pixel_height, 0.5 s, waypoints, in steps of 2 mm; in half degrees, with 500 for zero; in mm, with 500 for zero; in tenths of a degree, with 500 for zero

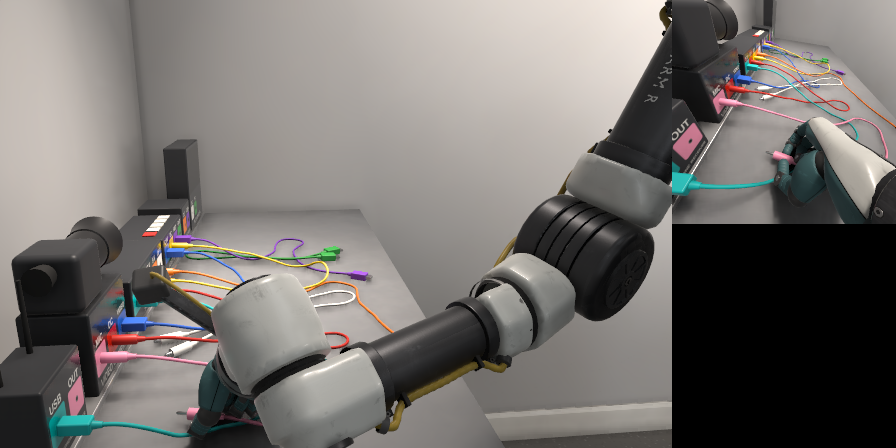R -139 349 490, -46 88 7, 14 0 99, 0, tips 18 38 106, 18 58 108, 7 44 67, -10 40 60, -21 39 54. Base. Camera 1132, 0 26 96, 100 0 0

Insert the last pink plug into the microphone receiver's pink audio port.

R199395408500500500500t501515490i504481488m500501495r500501496l500501497 B500500500
